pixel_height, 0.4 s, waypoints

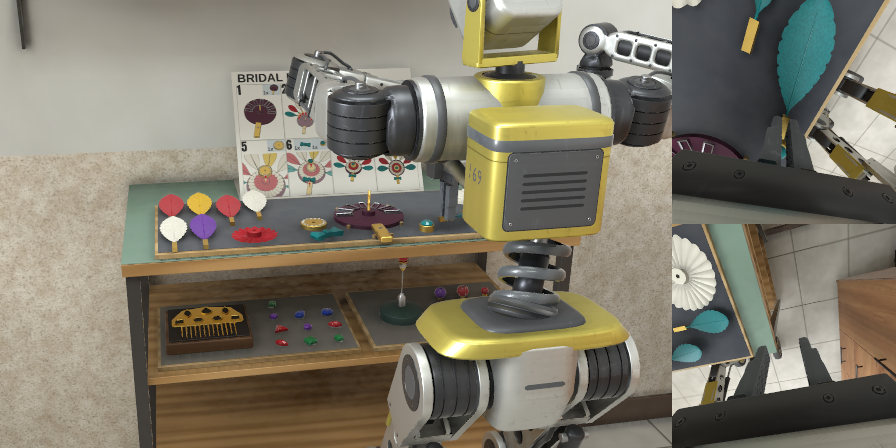R 519 398 1631, 0 100 0, 98 0 22, 38. L 227 519 1528, 0 100 0, 38 0 -93, 7. Base. Camera 561, 0 34 94, 100 -1 0

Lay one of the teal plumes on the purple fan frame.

R586141163 L417192072500513500493 B500500500
